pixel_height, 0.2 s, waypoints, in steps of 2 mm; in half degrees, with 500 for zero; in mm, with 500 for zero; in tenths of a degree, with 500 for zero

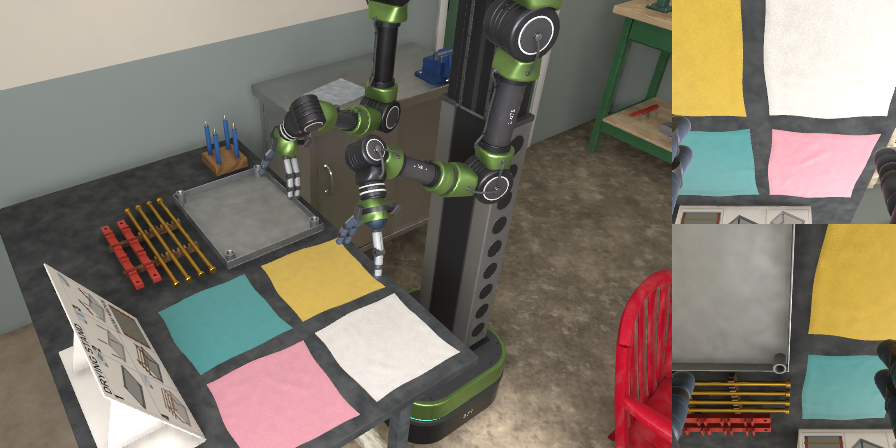R -162 897 1371, -21 97 -15, 64 2 -76, 126, tips 0 -75 146, 12 74 147, -12 74 147. L 54 897 1060, -21 97 -15, 50 -3 -86, 126, tips 0 75 145, 12 -74 147, -12 -74 147. Base. Camera 1918, 0 61 80, 100 0 0

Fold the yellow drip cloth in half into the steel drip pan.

R277189496500500500500i500500500m500500500 L359263497500500500500
